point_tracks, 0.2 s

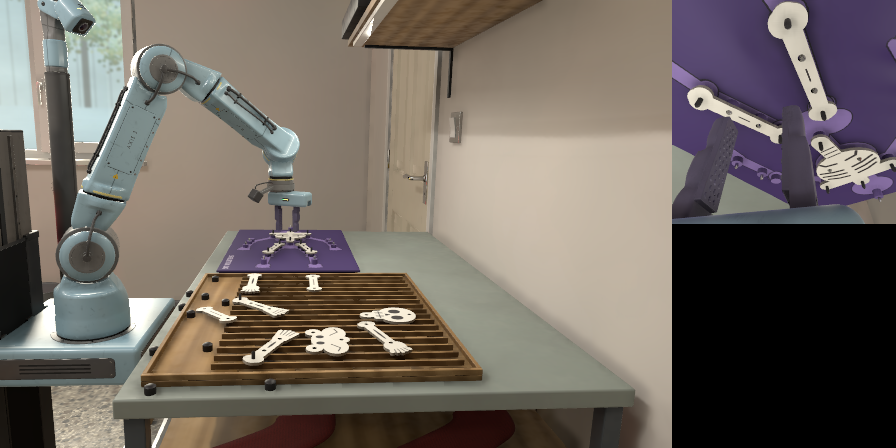R -138 4 1287, -1 98 18, -92 -8 37, 35. Base. Camera 1173, 2 -98 -18
0: (279.8, 176.8, 1.265)
1: (289.9, 225.3, 1.277)
2: (270.6, 223.5, 1.297)
base: (0.000, 0.000, 0.000)

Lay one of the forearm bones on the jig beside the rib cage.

0: (277.1, 179.1, 1.203)
1: (285.6, 230.6, 1.207)
2: (269.5, 227.6, 1.242)
